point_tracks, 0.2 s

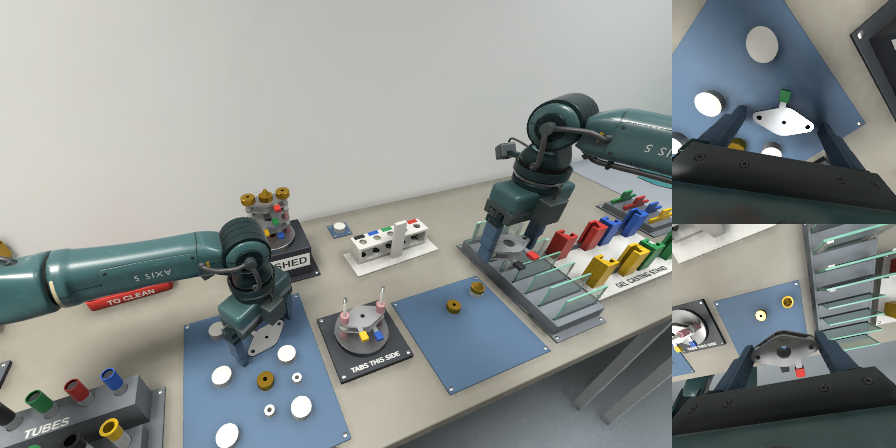R 284 38 524, 0 80 60, 93 -21 29, 82. L -124 194 558, 0 79 61, 56 -51 66, 100. Base. Head 0 37. Camera 504, 0 -80 -60
0: (534.2, 182.4, 0.452)
1: (481.8, 253.3, 0.509)
2: (530.0, 238.8, 0.539)
10: (253.8, 287.8, 0.485)
11: (286.9, 309.9, 0.597)
12: (238.6, 360.2, 0.519)
base: (0.000, 0.000, 0.000)
head: (-0.005, 0.647)

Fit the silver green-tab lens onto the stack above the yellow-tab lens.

0: (534.2, 182.1, 0.452)
1: (483.9, 252.5, 0.510)
2: (528.2, 239.2, 0.537)
10: (254.2, 287.9, 0.485)
11: (282.8, 314.6, 0.589)
12: (245.1, 354.1, 0.527)
